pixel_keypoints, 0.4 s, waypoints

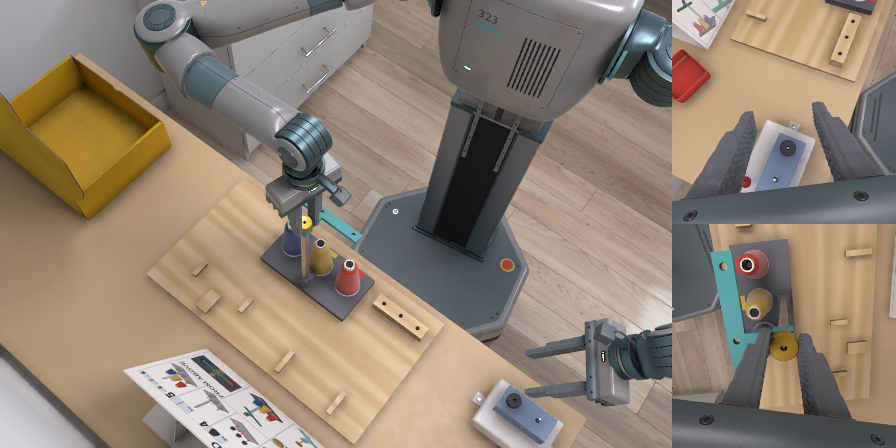R -58 -1 1245, -3 48 88, -79 52 -32, 28. L 350 262 1162, -59 30 75, 14 -88 46, 58. Camera 1403, 2 -46 -89

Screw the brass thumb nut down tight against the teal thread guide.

R468448500473499493463494507 L756706500
